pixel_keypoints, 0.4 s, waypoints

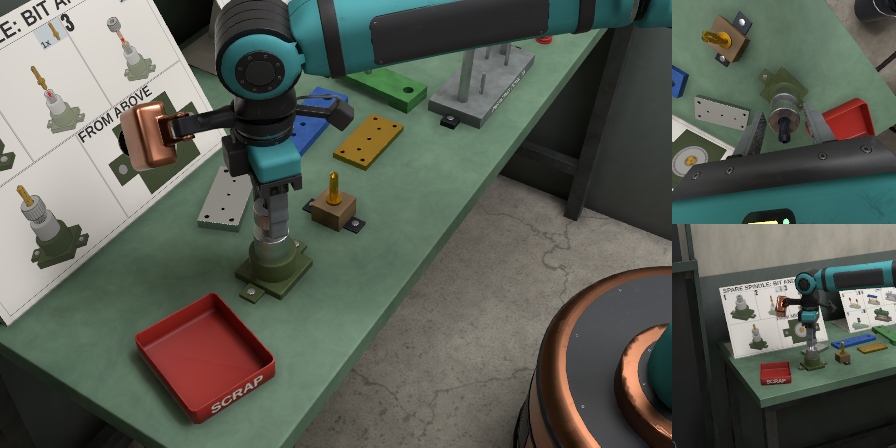R -78 -16 971, 0 71 70, 36 65 -66, 53. Camera 779, 0 -71 -70

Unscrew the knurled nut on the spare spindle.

R427360500453456496411504505
